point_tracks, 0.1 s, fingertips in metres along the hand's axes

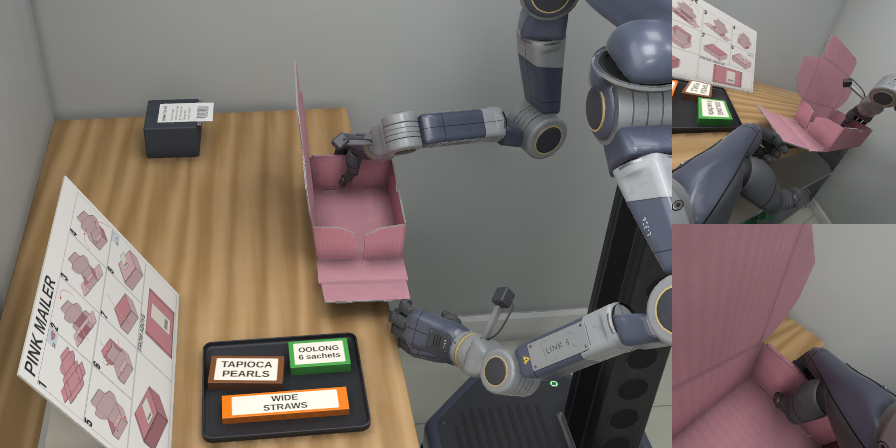R 13 -92 1853, -25 72 65, -35 -70 63, 2, tips 17 39 123, 18 59 124, 3 54 125, -12 50 119, -27 55 110. L 151 147 1551, 2 -16 99, 98 20 1, 52, tips 15 -13 124, 21 -79 125, 4 -81 125, -12 -78 122, -27 -82 109. Base. Camera 1080, 1 -79 -61
0: (357.3, 130.4, 1.774)
1: (343.3, 180.9, 1.846)
2: (339.5, 173.5, 1.860)
3 thumb: (0.017, 0.039, 0.123)
4 index: (0.018, 0.059, 0.124)
5 middle: (0.003, 0.054, 0.125)
6 ring: (-0.012, 0.050, 0.119)
7 little: (-0.027, 0.055, 0.110)
10: (431.1, 330.6, 1.432)
11: (446.4, 314.9, 1.551)
12: (404.5, 306.5, 1.550)
13 thumb: (0.015, -0.013, 0.124)
14 index: (0.021, -0.079, 0.125)
15 middle: (0.004, -0.081, 0.125)
16 ring: (-0.012, -0.078, 0.122)
17 little: (-0.027, -0.082, 0.109)
base: (0.000, 0.000, 0.000)

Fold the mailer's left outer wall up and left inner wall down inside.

0: (356.9, 132.5, 1.778)
1: (343.4, 182.5, 1.850)
2: (339.9, 175.9, 1.863)
3 thumb: (0.011, 0.060, 0.113)
4 index: (0.020, 0.041, 0.117)
5 middle: (0.005, 0.042, 0.118)
6 ring: (-0.011, 0.045, 0.116)
7 little: (-0.027, 0.055, 0.109)
10: (424.7, 308.2, 1.417)
11: (443.2, 302.7, 1.535)
12: (402.6, 287.3, 1.538)
13 thumb: (0.015, -0.014, 0.124)
14 index: (0.020, -0.080, 0.125)
15 middle: (0.004, -0.080, 0.125)
16 ring: (-0.013, -0.080, 0.122)
17 little: (-0.028, -0.082, 0.109)
base: (0.000, 0.000, -0.001)
